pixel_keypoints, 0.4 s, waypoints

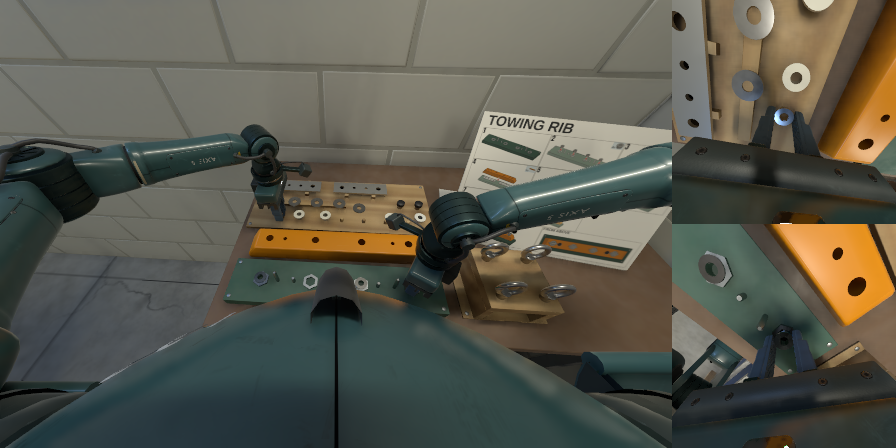R 164 124 466, 0 62 78, 54 -66 52, 24. L -154 -32 617, 1 62 78, -6 78 -62, 25. Base. Head 0 52. Camera 1333, 0 -62 -79

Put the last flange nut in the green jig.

R620546502593600506598580497 L433431499442489504445474495 B500500500 E501500
